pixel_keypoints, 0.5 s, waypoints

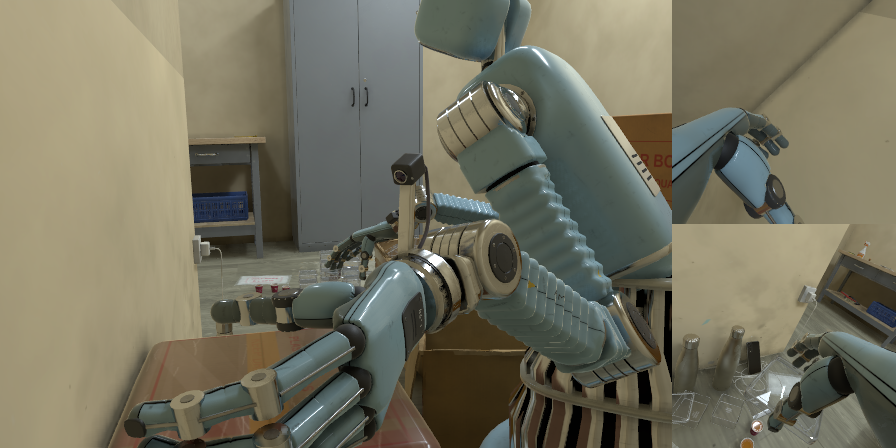R 52 123 1335, -12 99 -4, -73 -6 68, 95, tips 14 69 129, 27 182 113, 7 179 123, -13 175 117, -35 168 90. L -77 80 308, -99 10 8, 5 -27 96, 108, tips 16 -23 126, 25 -155 127, 7 -155 127, -11 -156 122, -28 -156 103. Camera 795, -3 -99 -17

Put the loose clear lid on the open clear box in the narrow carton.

R558506556561576561540565562t500505499i500500500m500497502r500497502l500500500 L572675500394630500330808500
